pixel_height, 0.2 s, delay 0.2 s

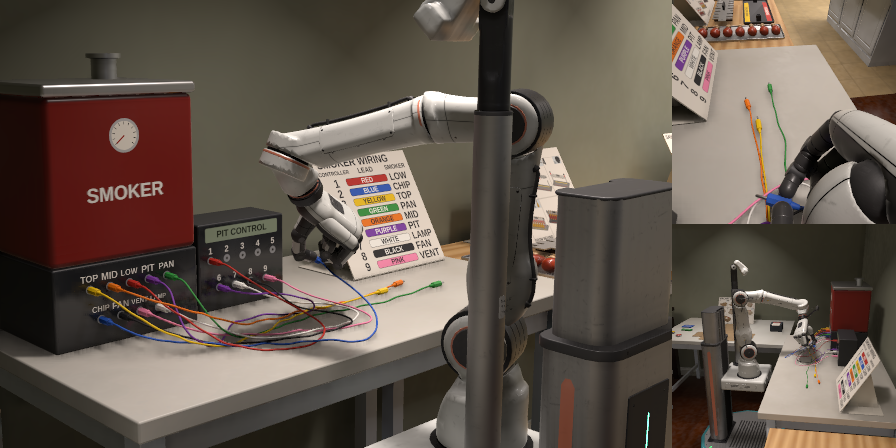R -36 419 1812, -29 86 43, 94 17 29, 0, tips 25 52 154, 26 79 156, 9 64 89, -15 61 79, -31 59 72. Base. Camera 522, 0 18 98, 100 0 0

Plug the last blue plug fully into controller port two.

R266260112498464510500t501508496i501492496m500500501r500500500l501500500
